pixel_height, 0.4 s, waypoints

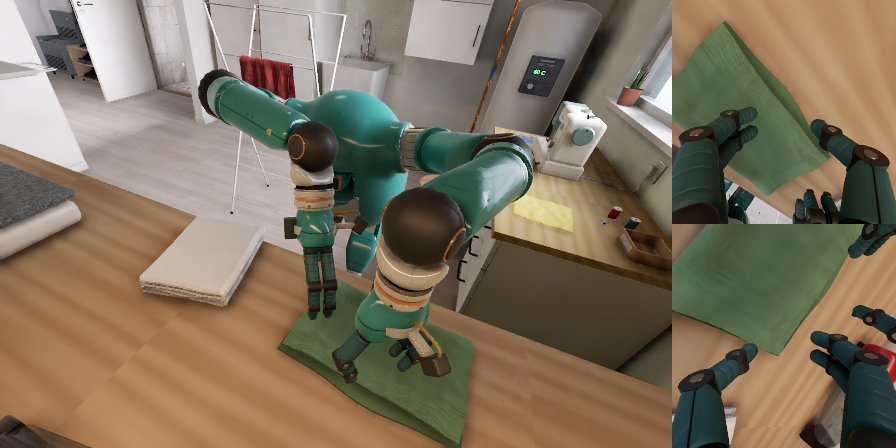R 0 388 322, 8 91 -40, 20 -41 -89, 58, tips 0 -38 145, 12 37 147, -12 37 147. L 88 395 217, -1 100 -1, -92 -2 -38, 59, tips 0 39 146, 12 -37 147, -12 -37 147. Camera 483, 5 60 80, 100 -8 0

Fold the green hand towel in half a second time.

R326283083506454523501t500500500i500500500m500500500 L336336079507551493499t500500500i500500500m500500500
